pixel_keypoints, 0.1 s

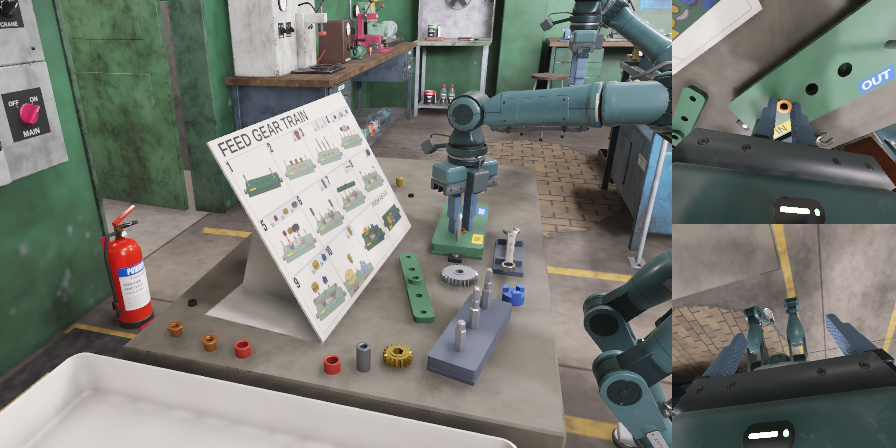R 590 -350 1282, 2 92 39, 31 -38 87, 110. L 229 2 957, 2 92 39, 90 -19 39, 20. Base. Camera 1274, -2 -92 -39

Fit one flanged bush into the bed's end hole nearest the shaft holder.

R745210500 L628408501626500497618503505 B500500500
